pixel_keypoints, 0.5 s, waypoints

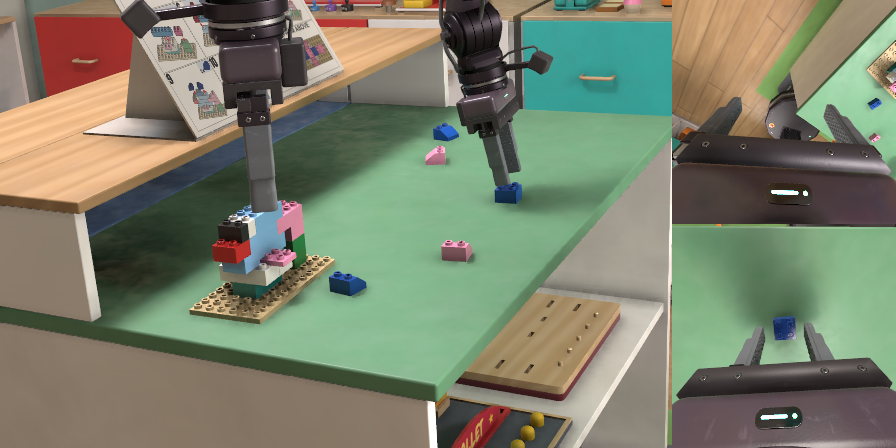R 244 -76 1596, 27 93 24, -39 34 -86, 52. L -63 -42 957, 8 94 33, -8 -33 94, 110. Base. Camera 519, -8 -94 -33

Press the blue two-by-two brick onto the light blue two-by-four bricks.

R651316503676425503663448503 L413217500425395500428460500 B500500500
